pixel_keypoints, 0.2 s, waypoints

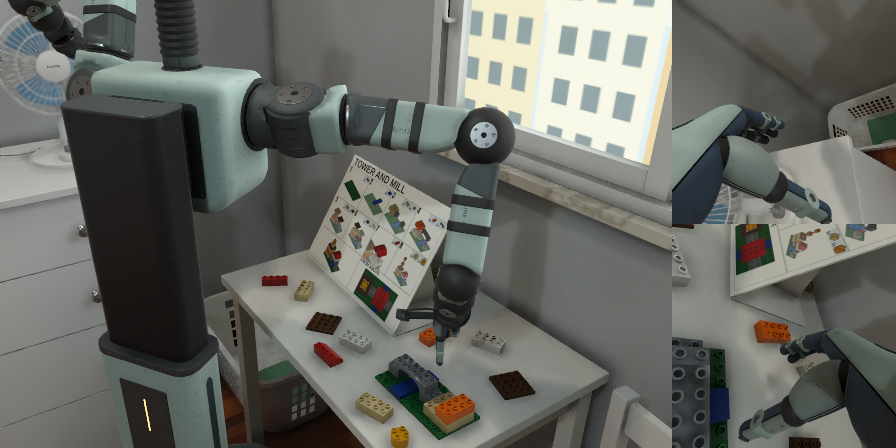R 204 234 1176, 0 90 44, 22 -43 87, 78, tips 13 -6 105, 20 84 106, 5 85 105, -8 34 55. L -558 -318 1428, 1 90 43, -41 40 -82, 81, tips 13 10 103, 18 -89 104, 3 -90 105, -11 -90 102. Base. Camera 792, -1 -90 -43

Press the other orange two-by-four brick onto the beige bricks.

R605586529593685529608642526t500500500i500500499m500500500r500500498 L254219500248305500279291500 B500500500
